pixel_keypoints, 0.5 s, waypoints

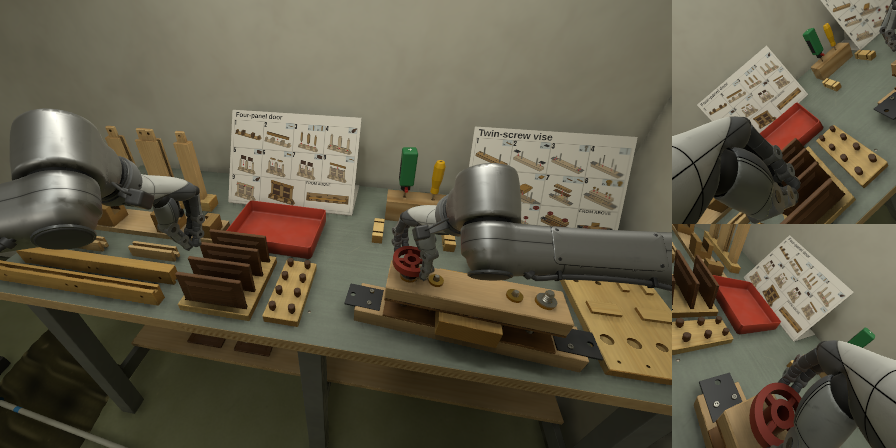R 146 68 627, -1 80 60, -30 -58 76, 65, tips 12 11 134, 26 92 136, 7 92 135, -11 47 60. L -251 27 557, 0 80 61, -32 57 -75, 0, tips 18 -45 134, 26 -55 135, 6 -53 135, -11 -45 65. Base. Head -1 37. Camera 1414, 0 -79 -61

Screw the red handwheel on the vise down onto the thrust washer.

R584476501577577497570528508t500498500i500502500m500501500r500500500 L331430501t500497499i499502499m500500500r500500500 B500500500 E499500
